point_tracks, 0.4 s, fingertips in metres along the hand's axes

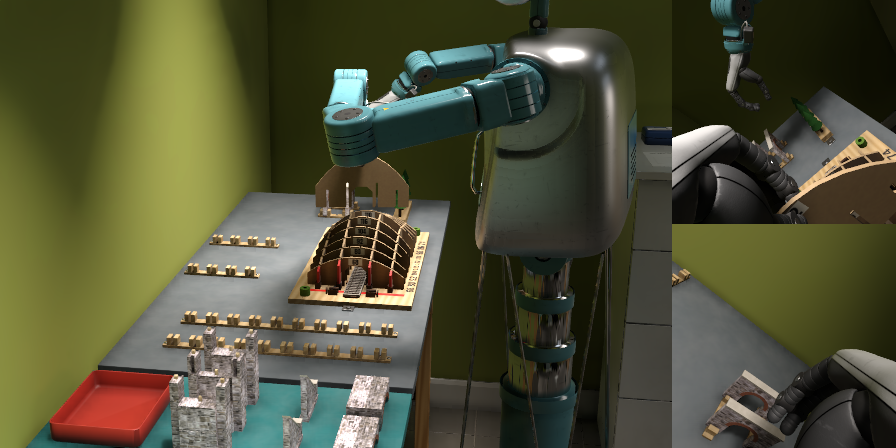R 109 -211 2638, 0 95 31, -94 -10 32, 26, tips 15 27 124, 24 67 126, 7 67 126. L 59 -145 2276, 1 93 38, -12 38 -92, 0, tips 15 -38 124, 24 -54 125, 6 -52 125. Base. Camera 817, 0 -95 -31
0: (377.6, 95.3, 2.601)
1: (385.6, 142.0, 2.631)
2: (368.8, 140.6, 2.646)
3 thumb: (0.015, 0.027, 0.124)
4 index: (0.024, 0.067, 0.126)
5 middle: (0.007, 0.067, 0.126)
10: (361.6, 105.9, 2.230)
11: (361.0, 159.5, 2.266)
12: (361.8, 156.6, 2.285)
13 thumb: (0.015, -0.038, 0.124)
14 index: (0.024, -0.054, 0.125)
15 middle: (0.006, -0.052, 0.125)
base: (0.000, 0.000, 0.000)

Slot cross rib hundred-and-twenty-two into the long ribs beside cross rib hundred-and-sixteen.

0: (377.6, 95.2, 2.601)
1: (385.7, 141.8, 2.631)
2: (368.7, 140.4, 2.646)
3 thumb: (0.015, 0.026, 0.124)
5 middle: (0.007, 0.067, 0.125)
10: (367.1, 106.5, 2.243)
11: (366.3, 159.7, 2.280)
12: (367.6, 156.8, 2.299)
13 thumb: (0.014, -0.047, 0.121)
14 index: (0.023, -0.050, 0.123)
15 middle: (0.006, -0.047, 0.123)
